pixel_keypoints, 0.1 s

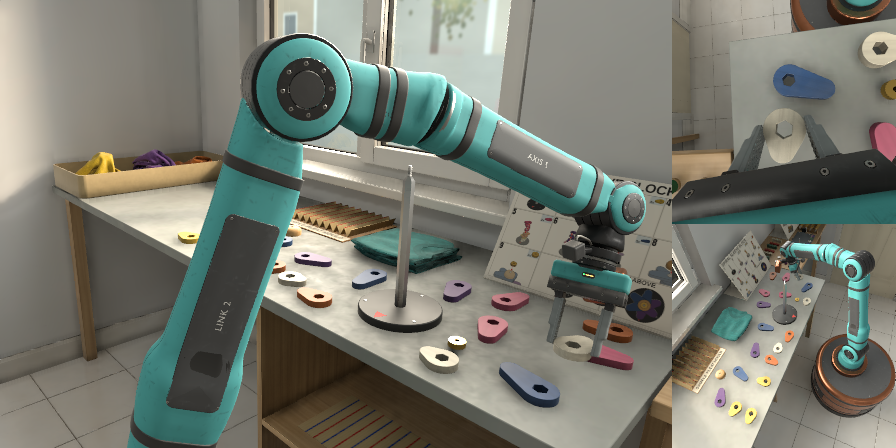R 376 187 830, -28 96 -7, -79 -19 58, 55. Base. Camera 467, 3 -96 -28

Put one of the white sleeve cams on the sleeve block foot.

R744503495728617505695592522 B500500500
